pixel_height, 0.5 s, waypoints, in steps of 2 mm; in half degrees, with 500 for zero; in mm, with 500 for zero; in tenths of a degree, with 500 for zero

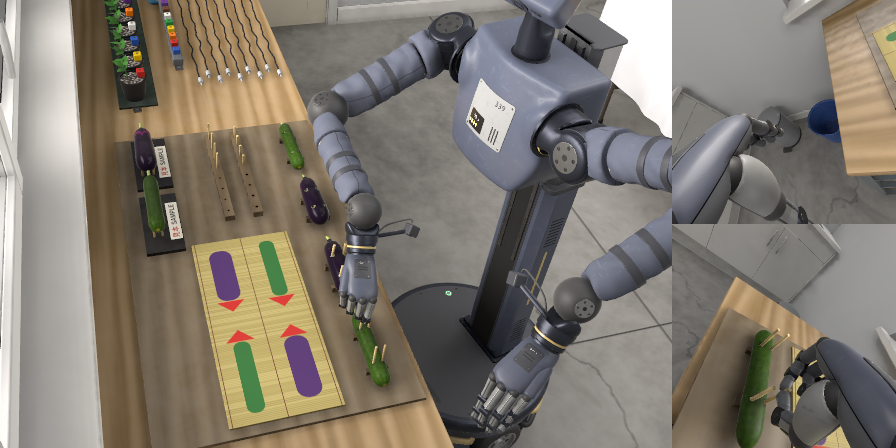R 129 1200 987, -4 99 -11, 2 -11 -99, 0, tips 18 38 106, 19 53 108, 7 44 66, -10 42 58, -21 41 53. L 347 1070 713, 0 100 0, 76 0 65, 96, tips 15 12 123, 21 -106 124, 4 -106 125, -13 -107 122, -28 -104 102. Base. Camera 2042, 4 69 72, 100 -6 0

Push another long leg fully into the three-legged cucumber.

R360320414500500500500t504523484i505479484m500501498r500501498l500501498 L500398486 B500500500
